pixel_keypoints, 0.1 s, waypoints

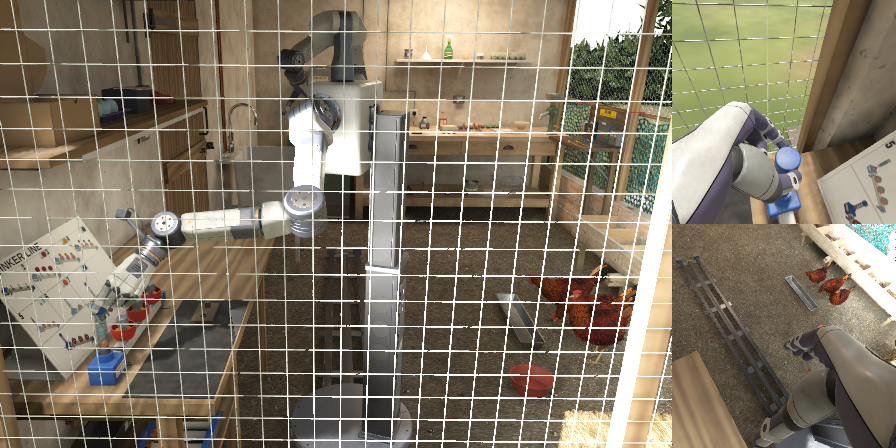R -142 -409 1982, -34 82 47, 81 1 58, 96, tips 15 -12 123, 21 106 124, 4 106 125, -13 107 122, -28 104 102. L -522 180 1174, -65 73 22, -2 -31 95, 16, tips 15 -26 124, 15 -67 125, 7 -45 63, -10 -43 56, -22 -42 51. Base. Camera 1571, 1 -95 -31

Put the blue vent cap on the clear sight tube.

R471290500 L295562500266616494262623506t500499500i500501500m500500500r500501500l501501501 B500500500
